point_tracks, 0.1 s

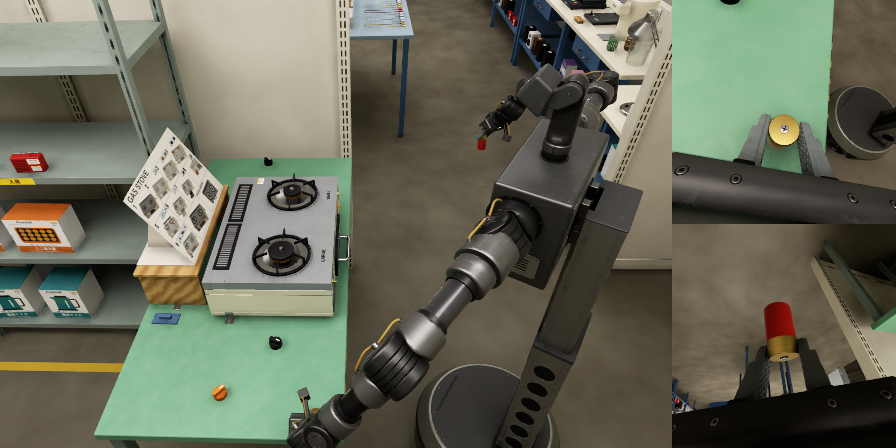R 597 -360 1979, -25 32 91, -88 31 -35, 32. L -53 502 1281, 4 11 99, 100 1 -5, 32. Base. Camera 2120, -4 -76 -65
0: (498.0, 119.4, 1.869)
1: (486.5, 133.0, 1.988)
2: (476.6, 136.1, 1.970)
10: (310.6, 427.7, 1.162)
11: (324.7, 413.8, 1.280)
12: (305.0, 413.2, 1.282)
base: (0.000, 0.000, 0.000)

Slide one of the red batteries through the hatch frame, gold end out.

0: (498.0, 119.3, 1.869)
1: (483.5, 133.9, 1.982)
2: (479.6, 135.1, 1.975)
10: (310.7, 425.4, 1.160)
11: (318.7, 411.7, 1.278)
12: (311.0, 411.4, 1.279)
